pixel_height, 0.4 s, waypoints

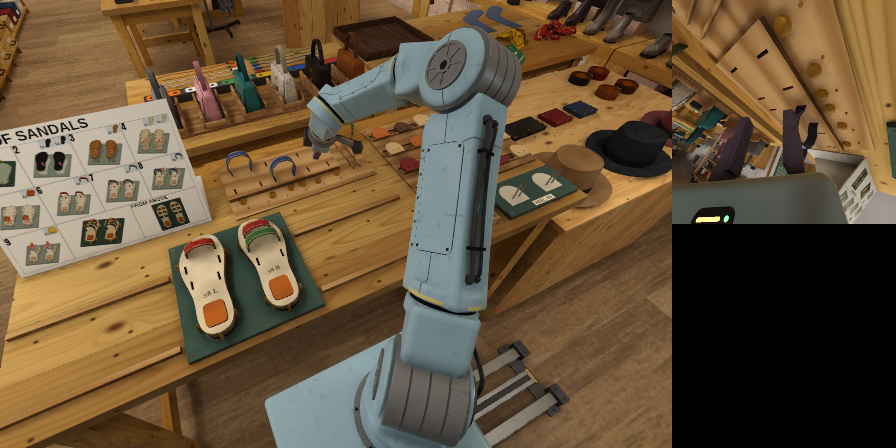R -52 540 697, -22 90 39, 3 40 -91, 36. Base. Camera 625, 0 77 64, 100 0 0

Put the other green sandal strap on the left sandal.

R337124073500522514499 B500500500
